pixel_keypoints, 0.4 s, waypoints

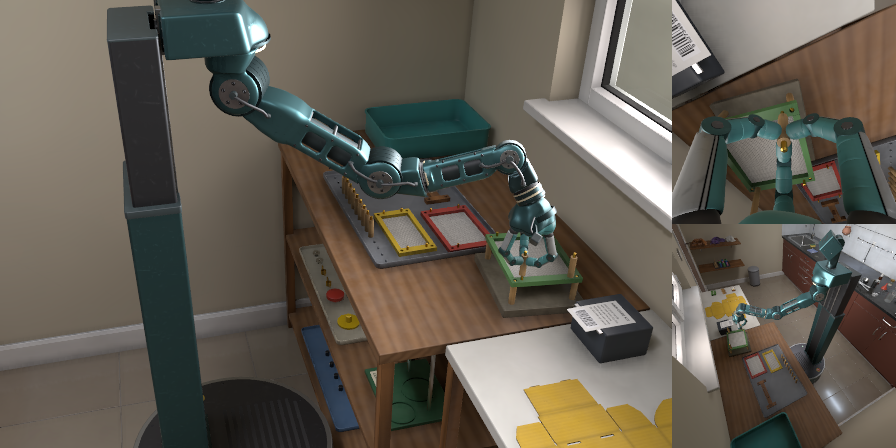R 402 84 1652, -3 85 53, -78 -35 51, 8, tips 0 -12 136, 10 6 136, -11 7 136. Base. Camera 1056, 0 -85 -52

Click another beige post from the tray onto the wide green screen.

R692501508688574509679568507t500518485i476486474m524486475 B500500500
